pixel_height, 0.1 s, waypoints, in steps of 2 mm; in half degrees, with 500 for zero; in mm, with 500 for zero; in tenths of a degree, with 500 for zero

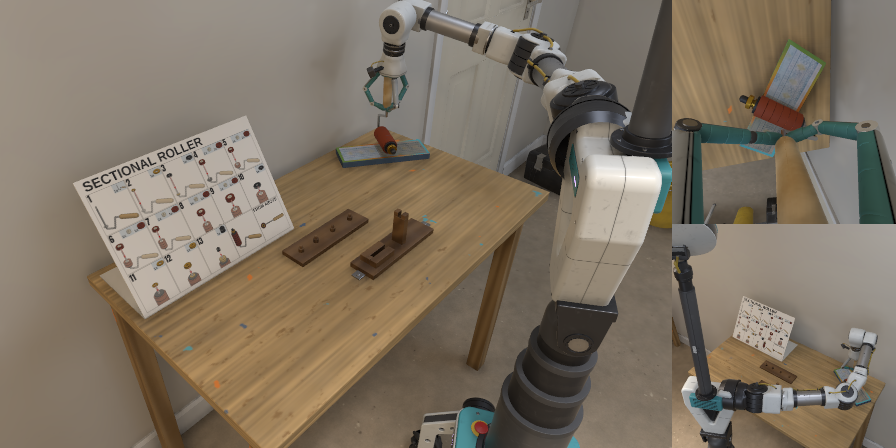R 157 642 1415, -2 99 13, -17 -13 98, 2, tips 0 -7 166, 8 5 167, -5 4 167. Base. Camera 1555, 0 59 80, 100 -1 0

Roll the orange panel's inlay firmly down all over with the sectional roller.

R384120450498501500517t500517489i473487479m522490483 B500500500
